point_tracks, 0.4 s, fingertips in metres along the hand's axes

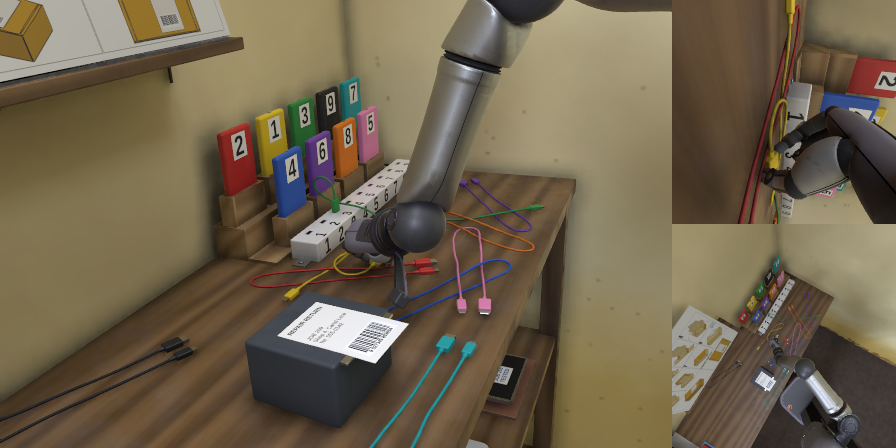R 59 54 934, 29 39 87, -88 -26 41, 10, tips 11 24 104, 13 56 105, 5 37 62, -8 34 55. Base. Camera 419, -8 -92 -38
0: (352.6, 228.6, 0.829)
1: (382.8, 261.7, 0.928)
2: (364.9, 256.1, 0.940)
3 thumb: (0.011, 0.024, 0.104)
4 index: (0.013, 0.056, 0.105)
5 middle: (0.005, 0.037, 0.062)
6 ring: (-0.008, 0.034, 0.055)
base: (0.000, 0.000, 0.000)

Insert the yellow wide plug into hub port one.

0: (353.1, 229.5, 0.831)
1: (380.1, 261.5, 0.932)
2: (368.2, 257.8, 0.940)
3 thumb: (0.012, 0.030, 0.104)
4 index: (0.013, 0.051, 0.105)
base: (0.000, 0.000, -0.001)
